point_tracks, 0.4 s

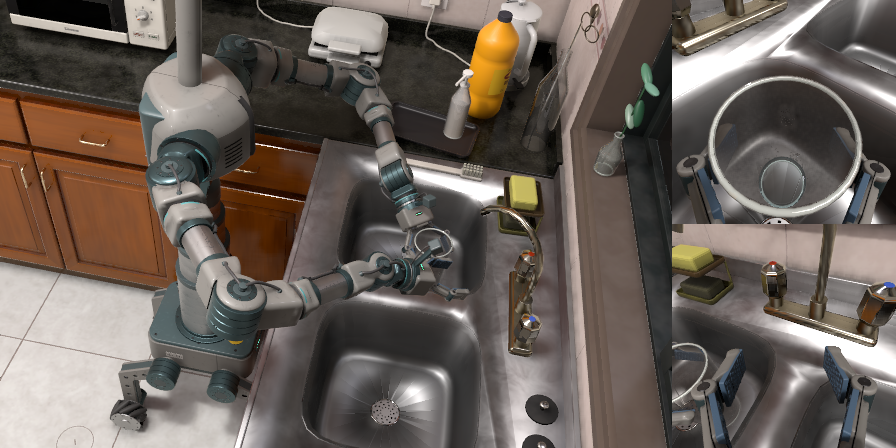R 259 119 1605, 84 10 53, 31 71 -63, 76. L 234 82 1771, 39 91 -16, -87 31 -37, 87. Base. Camera 1325, 8 -68 -73
0: (410.8, 274.0, 1.541)
1: (445.0, 261.2, 1.635)
2: (463.2, 294.7, 1.575)
10: (412.0, 211.9, 1.790)
11: (413.7, 264.6, 1.751)
12: (450.5, 249.9, 1.791)
base: (0.000, 0.000, 0.000)

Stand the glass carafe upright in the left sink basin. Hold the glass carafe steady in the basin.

0: (410.9, 274.0, 1.541)
1: (445.1, 261.3, 1.635)
2: (463.4, 294.7, 1.575)
10: (412.4, 211.8, 1.789)
11: (415.7, 263.7, 1.753)
12: (449.2, 250.4, 1.789)
